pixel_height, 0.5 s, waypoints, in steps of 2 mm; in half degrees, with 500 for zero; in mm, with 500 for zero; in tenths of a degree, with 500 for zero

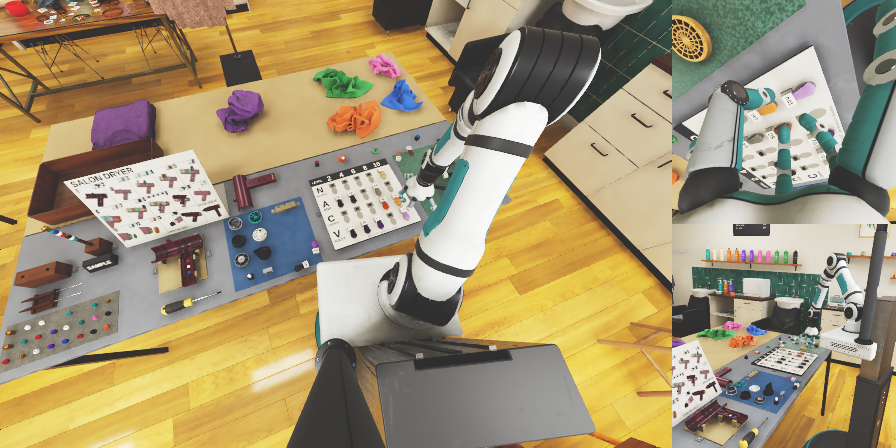R 314 792 481, 2 100 5, -89 3 -45, 42, tips 0 -30 147, 111 -36 130, 16 23 146, -17 23 147, -112 -36 130. Base. Camera 1687, 0 90 43, 100 0 0

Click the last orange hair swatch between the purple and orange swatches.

R411200447499501500499i500500500m500500500r500500500l500500500 B523390543
